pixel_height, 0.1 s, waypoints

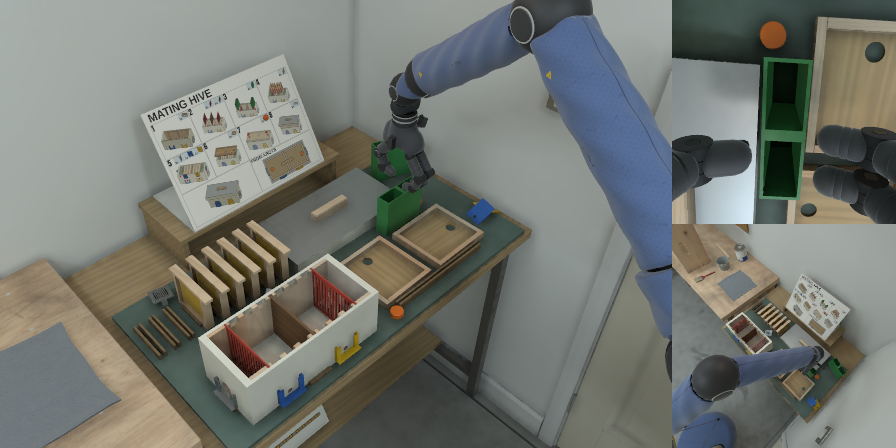R 155 1036 1326, 1 100 1, 69 0 -73, 42, tips 0 -33 158, 15 31 160, -15 32 160. Base. Camera 1189, -1 66 75, 100 1 0

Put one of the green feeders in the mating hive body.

R400180153500501500499t500500500i500500500m500500500 B499500500
